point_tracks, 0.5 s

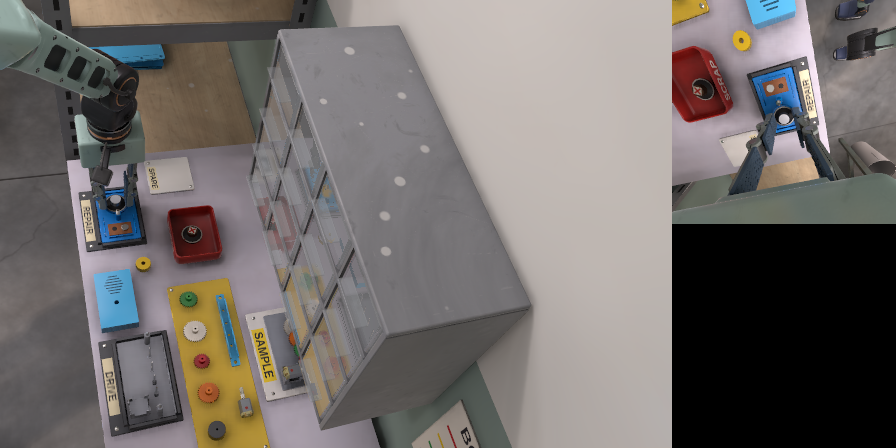R -377 -49 1180, -22 53 82, -93 13 -33, 30. Base. Camera 1059, 22 -53 -81
0: (110.8, 151.1, 1.081)
1: (129.3, 192.8, 1.188)
2: (99.1, 196.2, 1.171)
base: (0.000, 0.000, 0.000)

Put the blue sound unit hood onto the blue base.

0: (110.2, 147.3, 1.056)
1: (141.7, 188.8, 1.169)
2: (85.3, 195.2, 1.139)
